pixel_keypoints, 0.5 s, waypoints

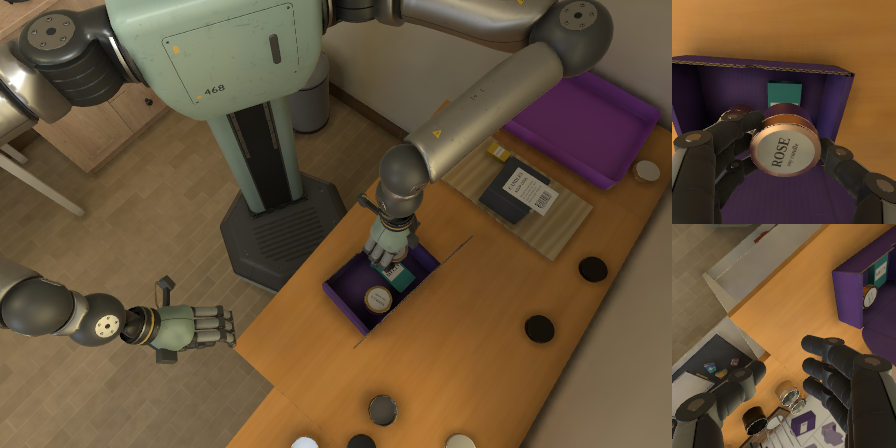R -228 216 766, 53 33 78, 81 -48 -35, 34, tips 0 -26 145, 23 25 147, 0 25 146, -23 25 147. L 122 54 856, 8 44 89, 75 -62 24, 57, tips 0 39 145, 23 -27 147, 0 -36 146, -23 -27 147. Base. Camera 957, 0 -36 -93

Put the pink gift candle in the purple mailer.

R328655500371674501393658499t500500500i500500500m500500500r500500500 L524533477536551478513579482t500481497i500510498m500510499r500509498 B500500500
